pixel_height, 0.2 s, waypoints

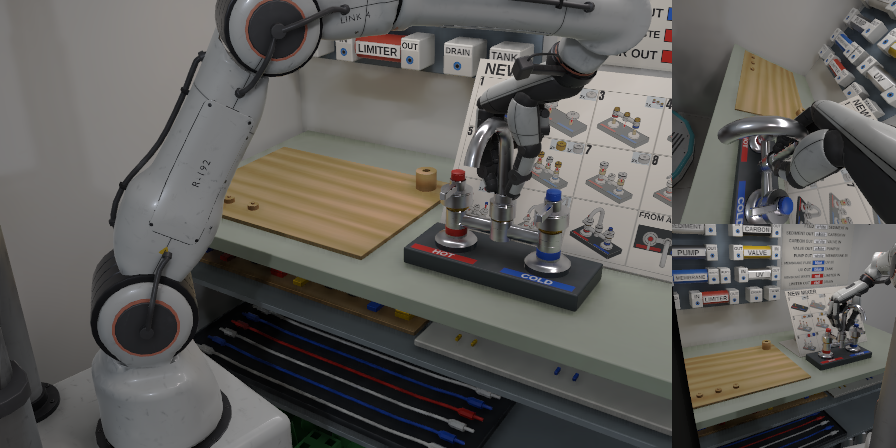R 229 436 1032, -4 100 -1, -45 -1 89, 10, tips 21 47 176, 34 79 178, 9 78 175, -14 61 80, -31 60 72. Base. Camera 587, -2 43 90, 100 4 0

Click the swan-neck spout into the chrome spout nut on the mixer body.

R503196126498499501490t502520494i497492497m500495499r500500500l501499500 B500500500
